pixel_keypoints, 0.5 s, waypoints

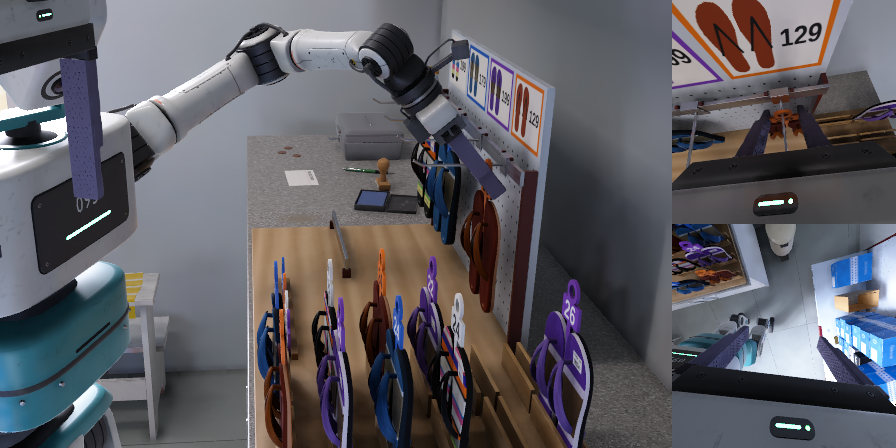R -234 -11 651, -1 93 36, -28 34 -90, 128. L 233 -63 1253, 63 70 34, 9 36 -93, 49. Base. Camera 1572, 1 -93 -36

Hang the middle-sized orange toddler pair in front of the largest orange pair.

R186250500 L606349500659450495645424504 B500500500
